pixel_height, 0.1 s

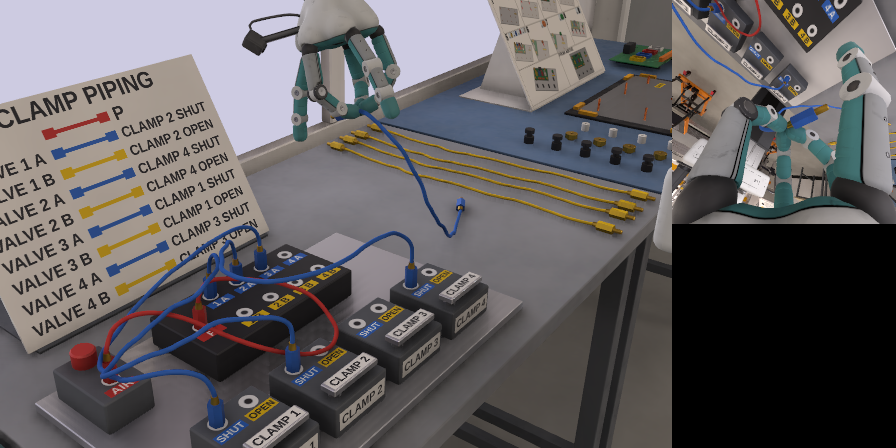R 26 299 888, 27 92 -29, 76 -1 66, 2, tips 0 -8 133, 89 -29 145, 6 7 132, -5 7 133, -89 -29 145. Base. Camera 558, 0 45 89, 100 1 0

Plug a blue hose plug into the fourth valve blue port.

R323117258499532500498t500510491i501500499m494492493r506491492l500500500 B500500500
